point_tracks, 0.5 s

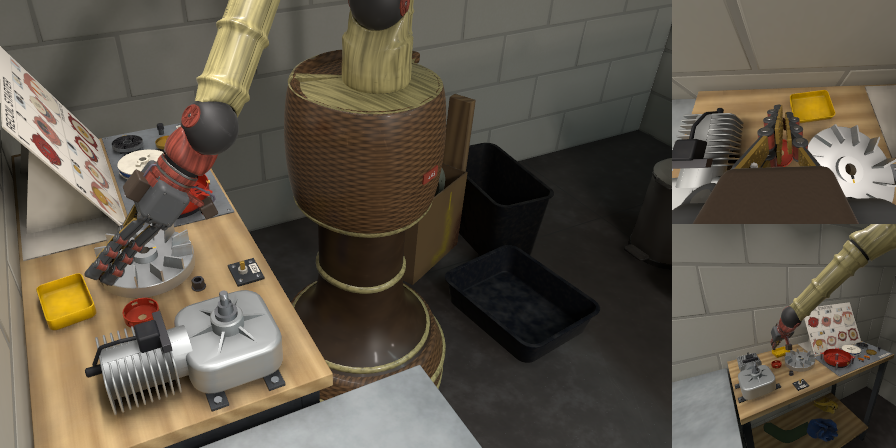R -356 68 949, -63 76 18, -43 -53 73, 3. Base. Camera 718, 0 -81 -58
0: (147.2, 207.9, 0.927)
1: (103.6, 272.0, 0.940)
2: (101.3, 263.1, 0.958)
base: (0.000, 0.000, 0.000)

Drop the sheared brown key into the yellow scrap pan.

0: (73.9, 206.6, 0.945)
1: (49.9, 273.1, 0.977)
2: (48.8, 265.7, 0.992)
